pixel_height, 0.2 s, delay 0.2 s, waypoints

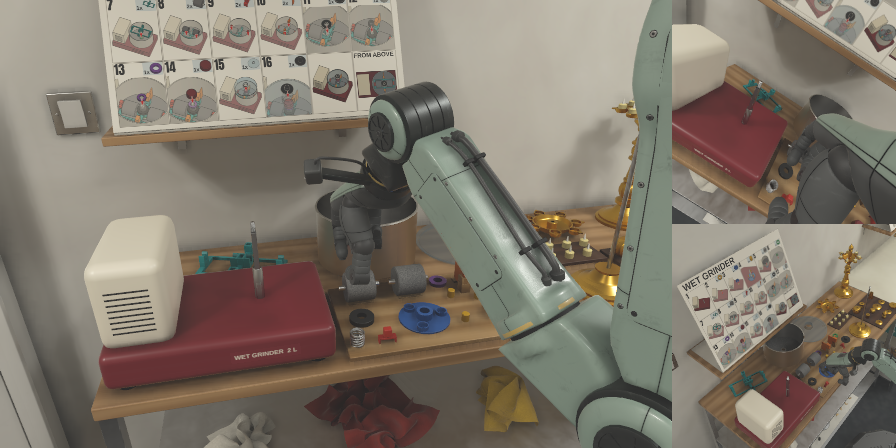R 8 360 606, -10 99 -8, -20 6 98, 29, tips 22 23 129, 22 90 130, 8 53 90, -13 48 80. Base. Camera 562, -1 43 90, 100 3 0

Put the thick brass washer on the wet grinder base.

R406277162497522500501t500500500i500501501m500500500r500500500 B500500500
